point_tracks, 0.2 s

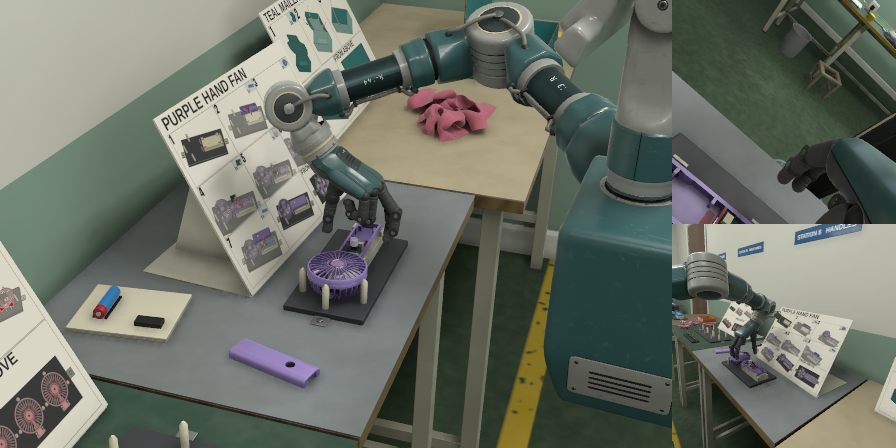R 33 7 1480, -1 89 45, 97 11 -20, 79, tips 15 0 124, 24 92 126, 6 94 125, -10 40 66, -22 39 59. Base. Camera 783, 1 -88 -47
0: (358.2, 155.2, 1.426)
1: (325.5, 224.1, 1.490)
2: (388.4, 231.3, 1.470)
3: (0.015, 0.000, 0.124)
4: (0.024, 0.092, 0.126)
5: (0.006, 0.094, 0.125)
6: (-0.010, 0.040, 0.066)
7: (-0.022, 0.039, 0.059)
base: (0.000, 0.000, 0.000)

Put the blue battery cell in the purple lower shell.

0: (361.9, 165.8, 1.390)
1: (333.1, 239.7, 1.443)
2: (388.4, 239.7, 1.444)
3: (0.015, 0.006, 0.124)
4: (0.024, 0.082, 0.126)
5: (0.006, 0.082, 0.125)
7: (-0.021, 0.039, 0.059)
